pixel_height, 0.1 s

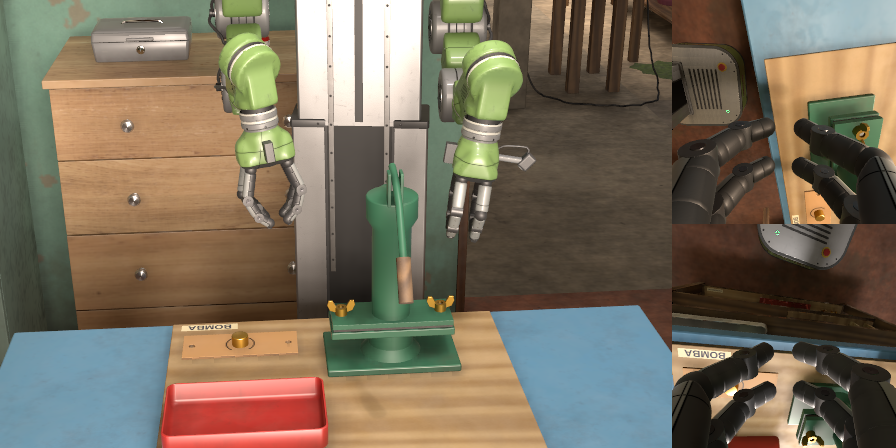R -105 694 1611, 14 99 -7, 96 -11 25, 14, tips 18 -15 147, 18 15 146, -18 15 146, -18 -15 146. L 192 692 1548, -14 99 -5, -7 -6 -100, 14, tips 18 15 147, 18 -15 147, -18 -15 147, -18 15 146. Base. Camera 864, 0 40 91, 100 1 0

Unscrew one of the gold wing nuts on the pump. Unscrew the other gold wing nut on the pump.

R276214170500500500499t500500500i500500500m500500500r500500500 L462227171500500500501t500500499i500500500m500500500r500501500 B543482540
